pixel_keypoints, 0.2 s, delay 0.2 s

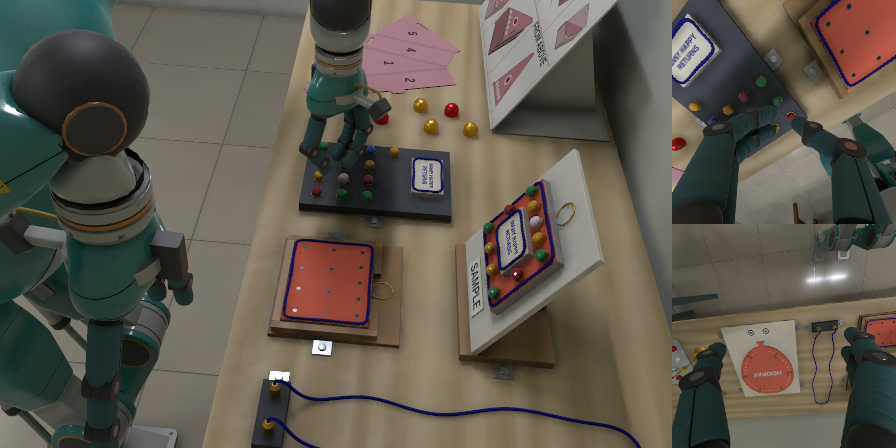R -148 102 590, -3 73 68, 15 -67 73, 126, tips 0 -75 146, 12 74 147, -12 74 147. L -3 -88 1068, -4 74 67, -72 45 -53, 16, tips 0 17 145, 12 -16 147, -12 -16 147. Base. Camera 744, 3 -73 -68

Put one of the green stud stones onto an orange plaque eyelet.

R280530500 L500299506486419505508402506t500500500i500500500m500500500 B500500500
